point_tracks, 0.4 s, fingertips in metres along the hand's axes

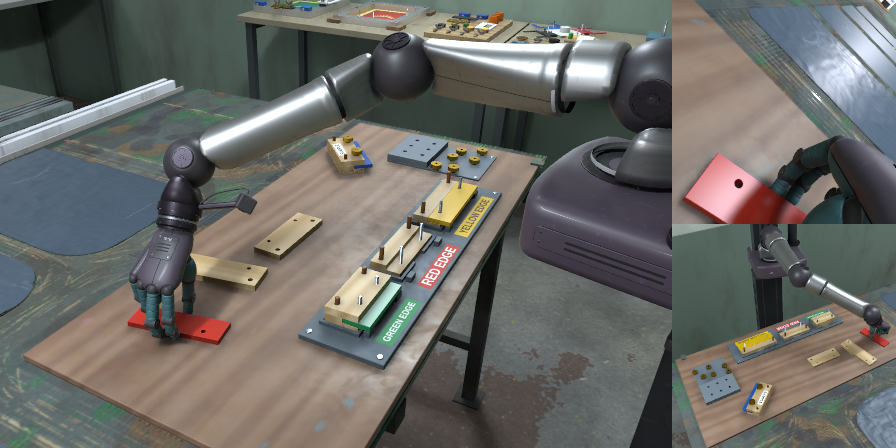R -238 144 923, -1 87 50, -28 48 -84, 41, tips 15 16 125, 24 72 125, 6 72 125, -10 40 65, -21 39 59. Base. Camera 602, 1 -87 -50
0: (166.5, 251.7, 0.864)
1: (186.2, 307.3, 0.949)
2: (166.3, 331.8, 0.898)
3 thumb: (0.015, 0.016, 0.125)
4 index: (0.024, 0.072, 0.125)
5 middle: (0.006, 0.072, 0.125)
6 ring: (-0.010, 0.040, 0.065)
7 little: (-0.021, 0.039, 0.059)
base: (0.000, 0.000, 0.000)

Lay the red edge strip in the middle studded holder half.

0: (165.4, 226.8, 0.845)
1: (183.1, 288.8, 0.923)
2: (168.0, 306.4, 0.886)
3 thumb: (0.016, 0.030, 0.122)
4 index: (0.023, 0.066, 0.124)
5 middle: (0.006, 0.066, 0.124)
6 ring: (-0.010, 0.040, 0.061)
7 little: (-0.020, 0.040, 0.055)
